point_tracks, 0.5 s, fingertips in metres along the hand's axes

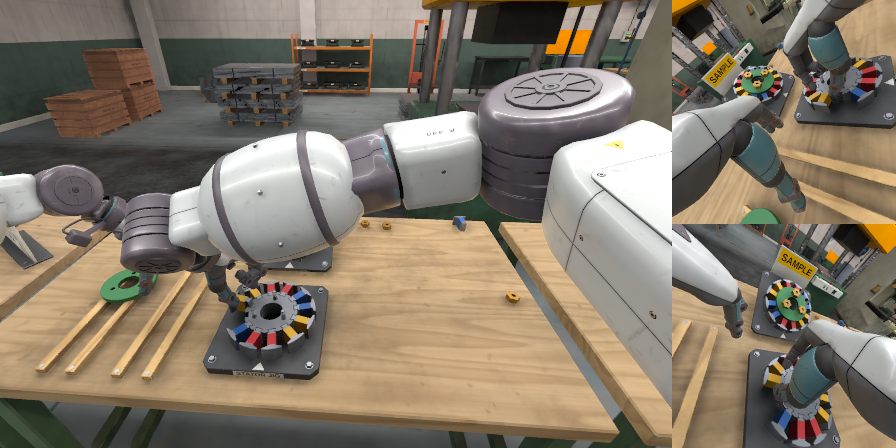R -184 132 611, 0 82 57, 49 -50 72, 17, tips 21 34 153, 22 89 155, 9 54 92. L -330 107 663, 1 85 53, -81 32 -50, 119, tips 21 14 152, 30 -128 154, 5 -130 154. Base. Head 4 32. Camera 519, 0 -85 -53
0: (229.9, 242.2, 0.542)
1: (234.7, 296.2, 0.598)
2: (247.9, 284.0, 0.624)
3 thumb: (0.021, 0.034, 0.153)
4 index: (0.022, 0.089, 0.155)
5 middle: (0.009, 0.054, 0.092)
10: (163.8, 226.0, 0.599)
11: (144.6, 286.9, 0.629)
12: (213.3, 260.8, 0.698)
13 thumb: (0.021, 0.014, 0.152)
14 index: (0.030, -0.128, 0.154)
15 middle: (0.005, -0.130, 0.154)
base: (0.000, 0.000, 0.000)
head: (0.068, 0.558)

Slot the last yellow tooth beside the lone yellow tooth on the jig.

0: (228.7, 247.6, 0.536)
1: (231.2, 305.1, 0.582)
2: (244.3, 294.2, 0.608)
4 index: (0.023, 0.083, 0.155)
5 middle: (0.009, 0.055, 0.092)
10: (163.6, 226.0, 0.599)
11: (144.4, 286.9, 0.628)
12: (213.1, 260.8, 0.697)
13 thumb: (0.021, 0.013, 0.152)
14 index: (0.030, -0.130, 0.153)
base: (0.000, 0.000, 0.001)
